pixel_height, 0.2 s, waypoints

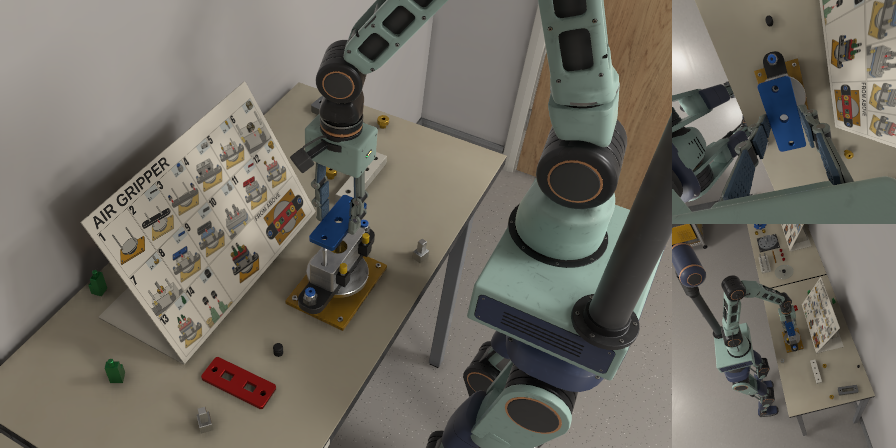R 17 866 860, 0 100 0, -87 0 50, 47. Base. Camera 1054, 1 72 69, 100 -1 0

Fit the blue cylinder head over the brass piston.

R338215184500500500492 B499500500
